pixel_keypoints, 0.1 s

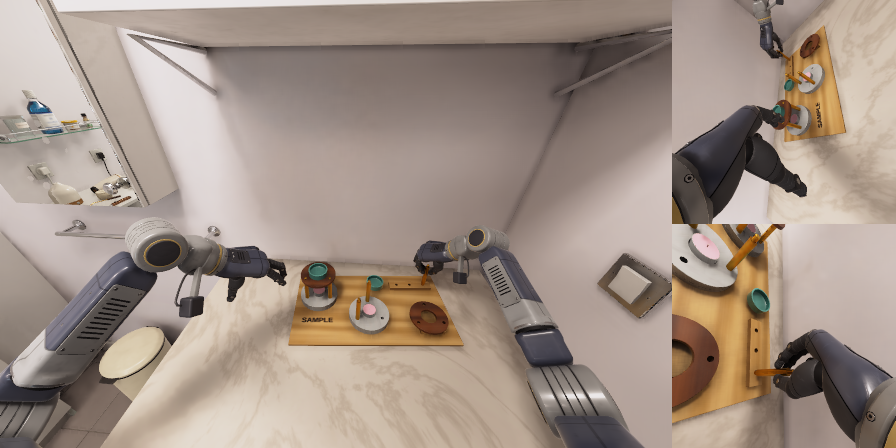R 299 152 737, 19 65 74, -83 -30 47, 7, tips 15 35 124, 23 57 125, 7 58 125, -10 40 64, -22 39 58. L -184 150 524, -10 67 74, -90 26 -36, 96, tips 15 12 123, 23 -106 124, 6 -106 125, -10 -40 66, -21 -39 60. Base. Camera 610, 0 -85 -53

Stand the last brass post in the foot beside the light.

R594532485593565490587562484t500502499i500499500m500498500r500500500l500500500 L412551500t500500500i500500500m500500500r500500500l500500500
